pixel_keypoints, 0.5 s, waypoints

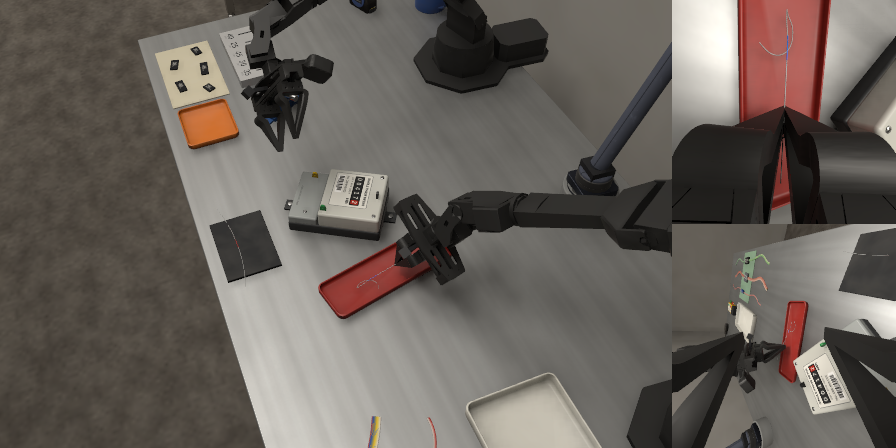R -80 -144 1173, 24 96 -13, -44 23 87, 66. L 112 64 1199, -40 43 81, -50 -84 20, 0. Camera 992, -5 -65 -76

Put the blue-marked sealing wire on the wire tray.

R435272500461359502442382498 L600511499560550497566564497
